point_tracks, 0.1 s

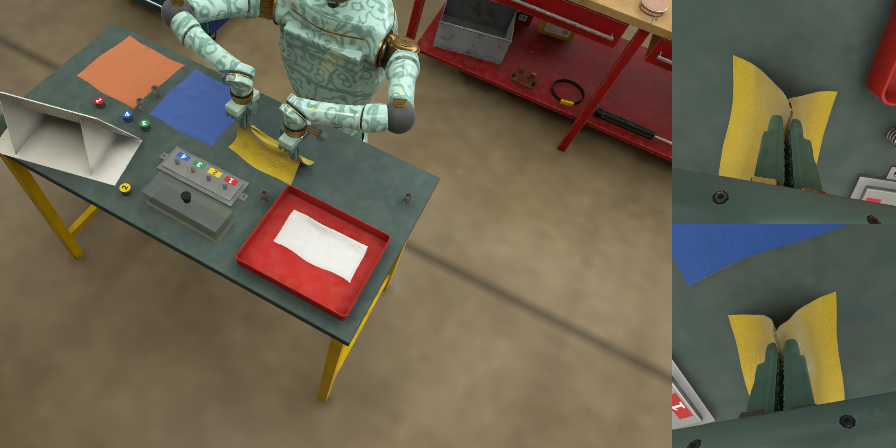R -296 -323 1737, -9 51 86, 56 -68 47, 3. L -130 -217 1688, -8 50 86, -52 72 -46, 3. Base. Camera 2271, 9 -51 -85
0: (241.3, 96.7, 1.634)
1: (241.3, 125.3, 1.731)
2: (245.9, 121.0, 1.742)
10: (294.2, 129.2, 1.585)
11: (291.6, 156.5, 1.683)
12: (295.7, 151.7, 1.694)
base: (0.000, 0.000, 0.000)

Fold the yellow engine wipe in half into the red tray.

0: (240.8, 91.5, 1.614)
1: (240.9, 120.5, 1.712)
2: (245.2, 116.5, 1.722)
10: (294.2, 124.4, 1.566)
11: (291.8, 152.1, 1.664)
12: (295.7, 147.6, 1.674)
